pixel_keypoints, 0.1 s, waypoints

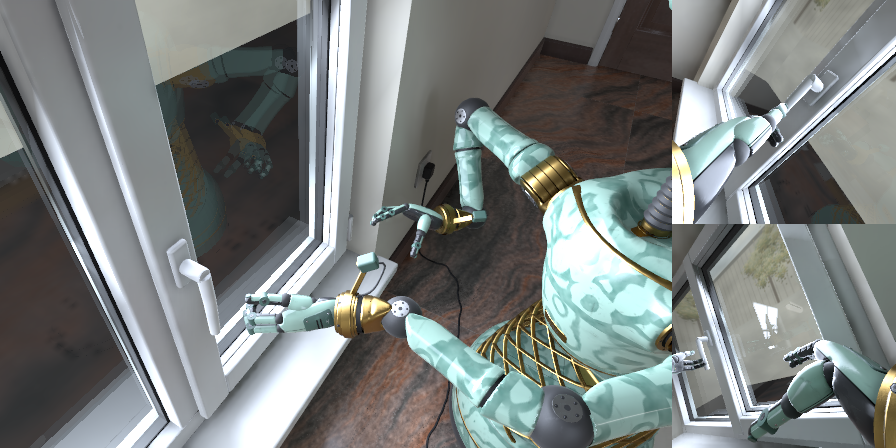R 118 24 892, -63 63 -45, -74 -66 11, 81, tips 13 -10 103, 18 89 104, 3 90 105. L -101 94 664, -67 -43 60, 73 -55 41, 0, tips 54 -80 67, 19 -67 88, 6 -75 93. Camera 1065, 4 -74 -67

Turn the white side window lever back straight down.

R590462500577542500539492500 L510680483460600485449612485t501500500i500500500m498504499
